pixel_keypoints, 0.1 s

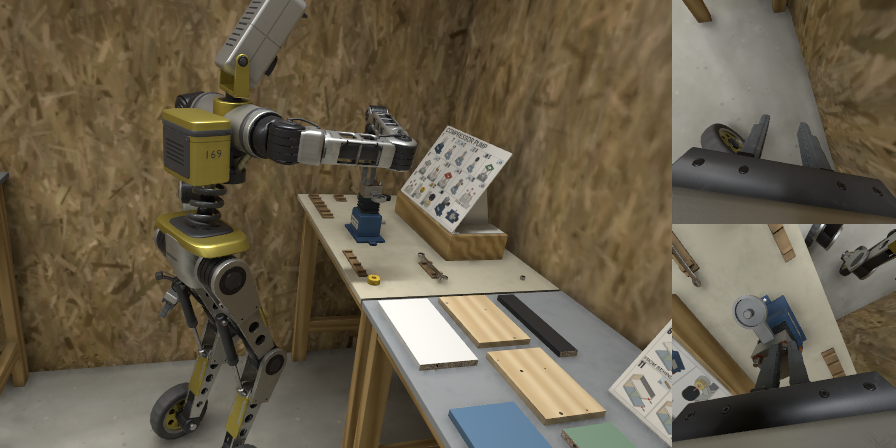R 104 -143 1620, -11 92 37, -99 -10 -3, 12. L -622 317 1831, -53 73 43, 21 -38 90, 40. Base. Camera 1448, 11 -92 -36

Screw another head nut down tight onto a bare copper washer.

R536379499534435496528432502 L344594500 B500500500
